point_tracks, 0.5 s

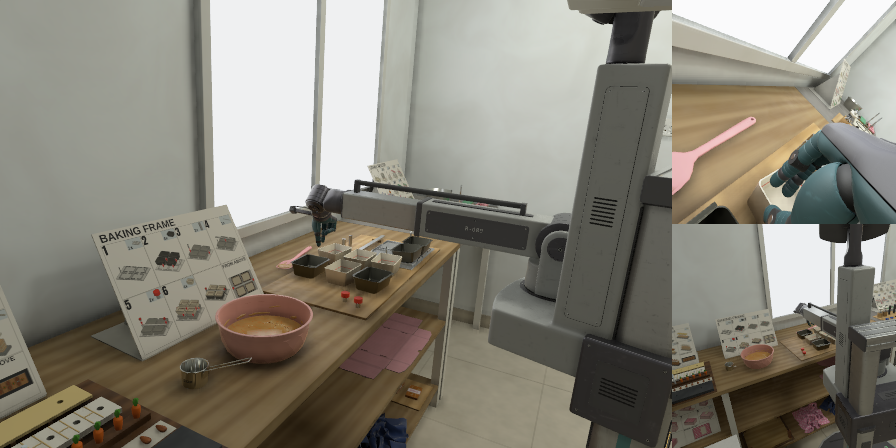R -57 58 1617, -3 91 41, 16 -40 90, 16, tips 15 32 122, 24 63 123, 6 63 123, -9 31 78, -18 32 70. Base. Camera 570, 4 -97 -25
0: (319.3, 207.9, 1.568)
1: (317.7, 241.9, 1.601)
2: (319.6, 237.5, 1.633)
3: (0.015, 0.032, 0.122)
4: (0.024, 0.063, 0.123)
5: (0.006, 0.063, 0.123)
6: (-0.009, 0.031, 0.078)
7: (-0.018, 0.032, 0.070)
base: (0.000, 0.000, 0.000)

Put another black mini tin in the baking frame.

0: (301.8, 216.5, 1.472)
1: (300.4, 252.8, 1.501)
2: (305.4, 248.4, 1.532)
4: (0.023, 0.063, 0.122)
